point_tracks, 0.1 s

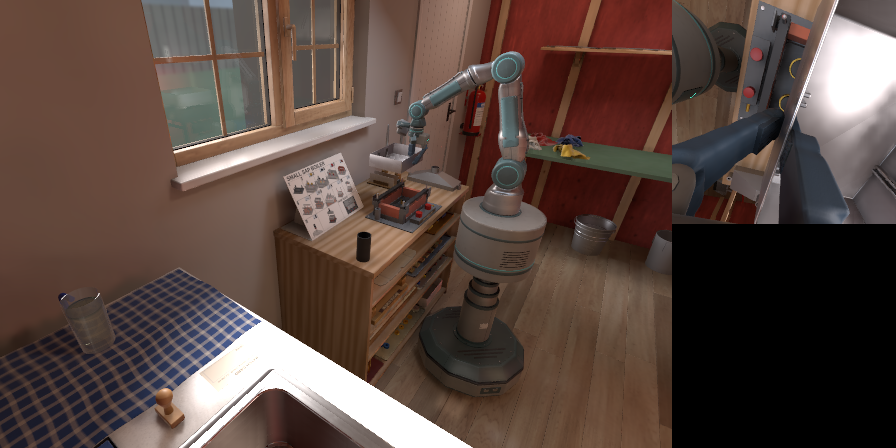R 363 -288 1717, -2 87 49, -81 -30 50, 2. Base. Camera 822, 1 -88 -48
0: (414.5, 137.5, 1.659)
1: (413.5, 162.9, 1.711)
2: (409.2, 161.9, 1.723)
base: (0.000, 0.000, 0.000)

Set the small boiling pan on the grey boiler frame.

0: (421.6, 141.0, 1.634)
1: (419.7, 166.7, 1.688)
2: (415.7, 165.7, 1.698)
